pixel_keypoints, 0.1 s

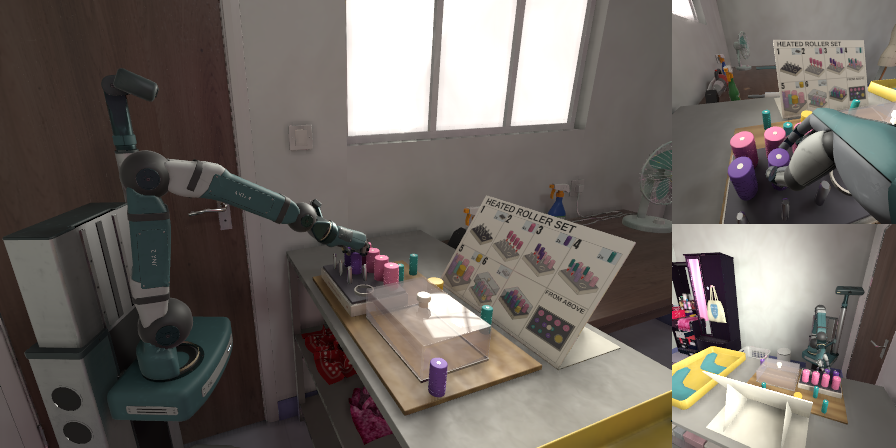R 59 84 1086, 16 52 84, 97 5 -22, 16, tips 15 25 124, 15 68 125, 6 45 63. Base. Camera 550, -2 -95 -32

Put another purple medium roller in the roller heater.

R514511500512541501527543499t500499500i500501500m500500500
